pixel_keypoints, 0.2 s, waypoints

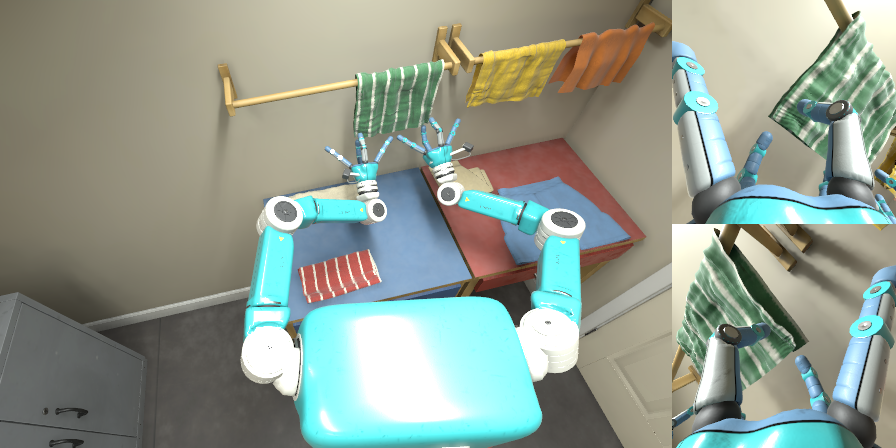R 273 -292 1064, -31 -95 6, -14 11 98, 44, tips 0 -29 123, 96 0 109, 0 28 123, -96 0 108. L 68 -245 1050, -16 -98 7, 6 -8 -99, 44, tips 0 28 123, 96 0 108, 0 -29 123, -92 0 112. Base. Camera 1868, -5 -56 -83

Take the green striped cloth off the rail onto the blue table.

R602406501594342497584356505t500501500i499500500m500501500r500500500 L529432499524366495520377503t500500500i500500500m500500500r497500497 B500500500
